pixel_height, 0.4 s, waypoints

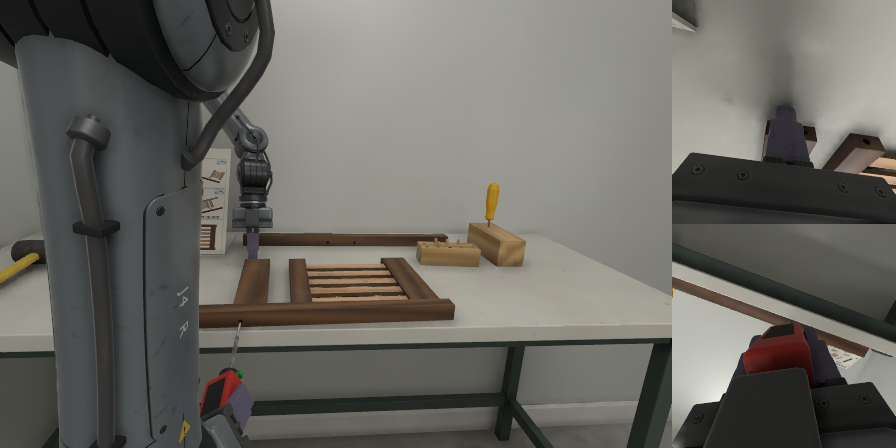R -126 346 414, 4 23 97, -86 50 -8, 46. L -192 331 923, 4 97 -25, 99 0 13, 0. Base. Camera 349, 1 25 97, 100 -4 0

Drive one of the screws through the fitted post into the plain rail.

R222406004500500500490 L252257019500500500501
